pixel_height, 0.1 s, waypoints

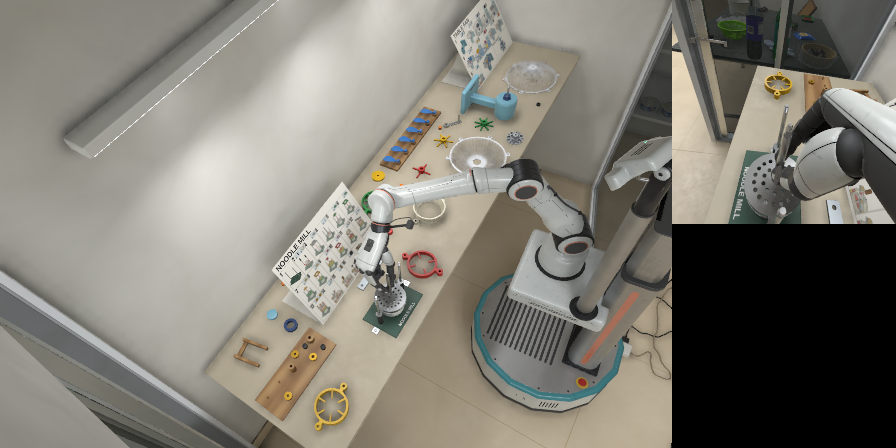R -44 1378 747, 28 90 -32, -75 0 -66, 0, tips 17 53 176, 23 80 178, 10 64 89, -14 61 80, -31 59 73. Base. Camera 1527, -13 80 59, 99 16 0

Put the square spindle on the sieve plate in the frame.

R387286146500500500500t502510497i501490497m500500501r499500500l501500500 B500499500
